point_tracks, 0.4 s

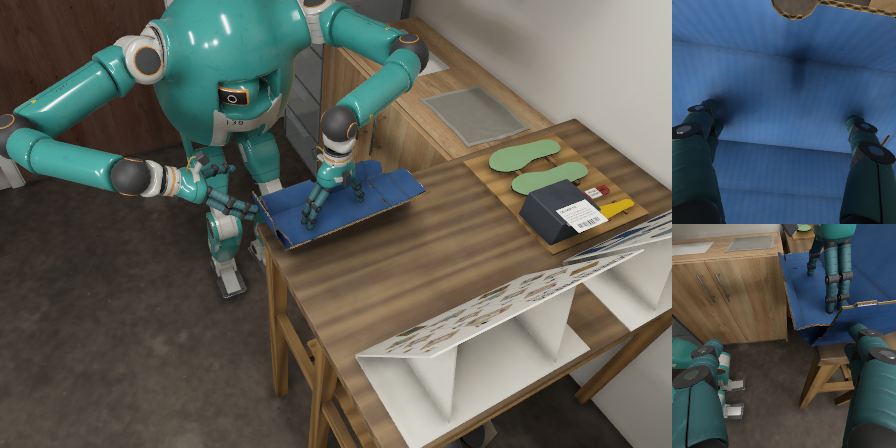R -212 -76 1107, 76 6 64, 43 69 -58, 126, tips 0 -75 145, 12 74 146, -12 74 147. L -4 -34 1158, -4 70 71, 81 -39 43, 126, tips 0 75 145, 12 -74 147, -12 -74 147. Base. Camera 1716, 7 -66 -74
0: (187.1, 182.6, 1.030)
1: (228.8, 167.9, 1.149)
2: (249.8, 211.3, 1.065)
3: (0.000, -0.075, 0.145)
4: (0.012, 0.074, 0.146)
5: (-0.012, 0.074, 0.147)
10: (335.7, 167.8, 1.073)
11: (358.5, 196.5, 1.190)
12: (307.0, 220.5, 1.127)
13: (0.000, 0.075, 0.145)
14: (0.012, -0.074, 0.147)
15: (-0.012, -0.074, 0.147)
base: (0.000, 0.000, 0.000)

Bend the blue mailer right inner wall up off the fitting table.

0: (188.0, 183.2, 1.030)
1: (229.3, 168.3, 1.149)
2: (250.8, 211.5, 1.065)
10: (335.7, 170.3, 1.078)
11: (357.2, 198.9, 1.194)
12: (309.0, 221.6, 1.135)
13: (0.000, 0.069, 0.147)
14: (0.012, -0.063, 0.150)
